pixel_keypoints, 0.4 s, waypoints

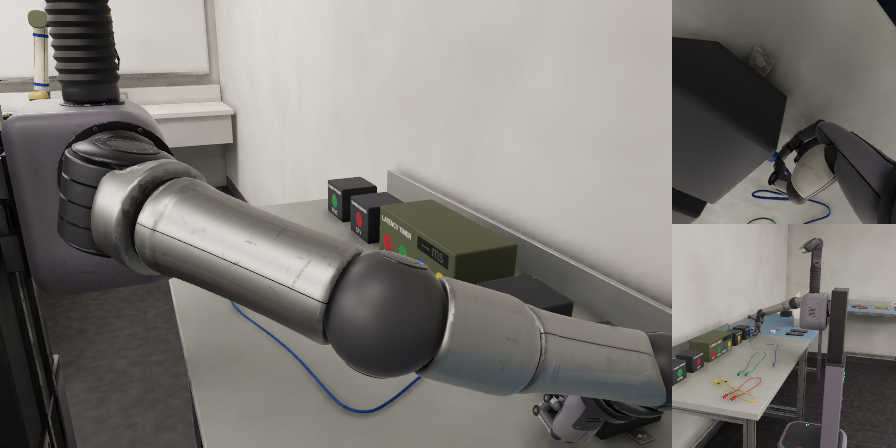R 266 210 684, -20 -13 97, -13 99 10, 0, tips 13 30 91, 16 43 92, 5 37 53, -9 36 47. Base. Camera 1292, -1 -94 -33

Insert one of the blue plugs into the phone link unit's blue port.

R773817498709731498706758498t501497500i500508500m500498507r500499506 B500500500
